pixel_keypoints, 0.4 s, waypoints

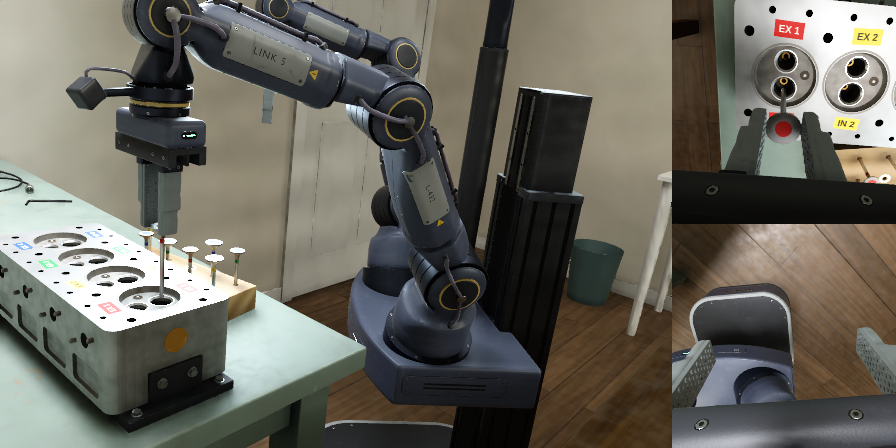R -152 -244 1333, -10 95 29, -9 -30 95, 110. L -203 -5 688, -10 95 29, -73 -26 63, 27. Base. Camera 419, 10 -95 -29

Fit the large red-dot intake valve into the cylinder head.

R434252500430341500431330500 L324375513318524501327531525 B500500499
